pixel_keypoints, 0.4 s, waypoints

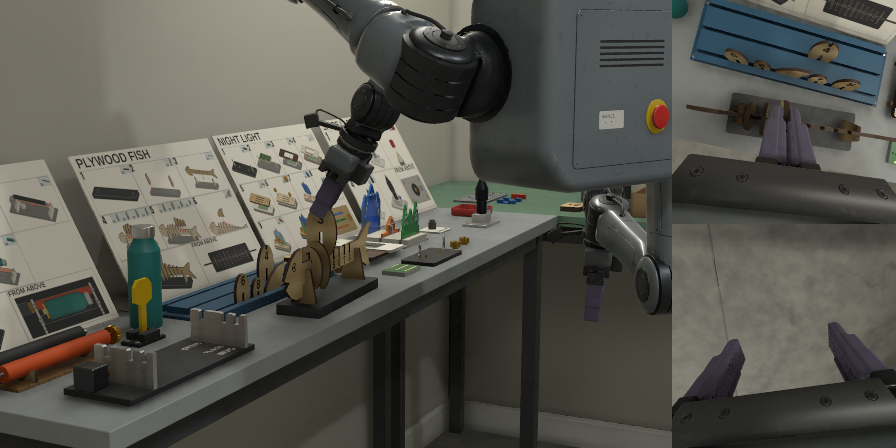R 499 160 2153, -4 97 24, 28 -22 93, 94. L -26 -27 1952, -45 82 34, 40 -15 90, 5. Base. Camera 1321, -1 -99 -16

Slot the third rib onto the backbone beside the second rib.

R761532500 L515399501486483500482485502 B500500500
